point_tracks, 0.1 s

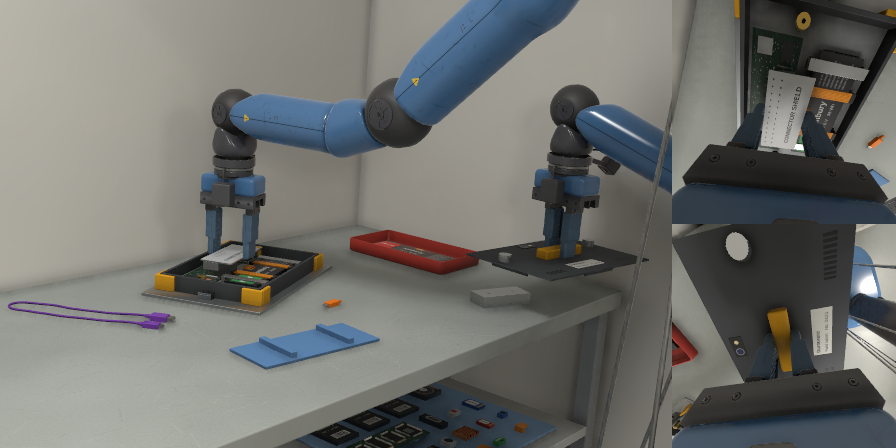R 358 38 1577, -6 97 22, 63 21 -75, 21. L -172 39 1617, -5 97 22, 94 12 -33, 53. Base. Camera 1317, 6 -97 -22
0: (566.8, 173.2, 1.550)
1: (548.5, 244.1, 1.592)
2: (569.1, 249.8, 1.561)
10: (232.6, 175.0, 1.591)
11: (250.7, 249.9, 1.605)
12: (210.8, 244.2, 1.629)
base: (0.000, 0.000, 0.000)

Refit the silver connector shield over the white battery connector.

0: (567.3, 172.8, 1.550)
1: (554.2, 245.2, 1.584)
2: (564.2, 248.0, 1.569)
10: (233.3, 182.6, 1.594)
11: (248.2, 256.9, 1.610)
12: (213.9, 251.7, 1.631)
